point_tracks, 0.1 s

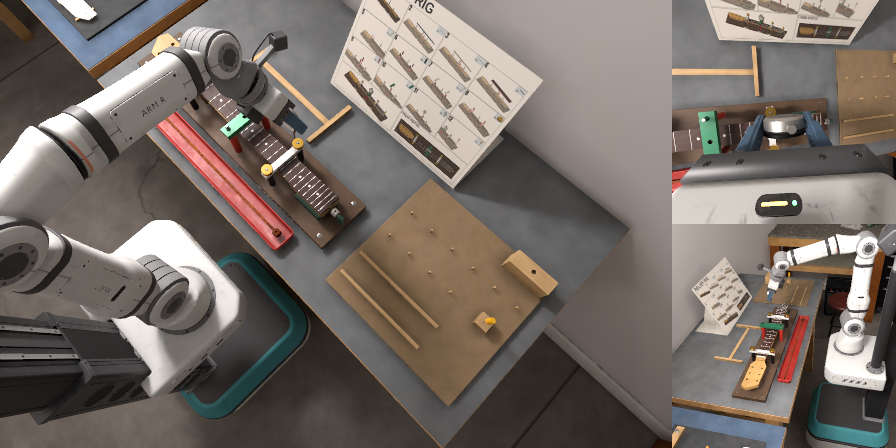R -89 -204 796, 42 20 88, 67 58 -46, 54. Camera 891, -2 -31 -95
0: (252.5, 88.4, 0.690)
1: (278.1, 110.3, 0.813)
2: (301.3, 127.7, 0.779)

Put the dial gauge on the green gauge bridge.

0: (218.4, 70.6, 0.700)
1: (249.7, 95.9, 0.821)
2: (268.6, 110.3, 0.792)
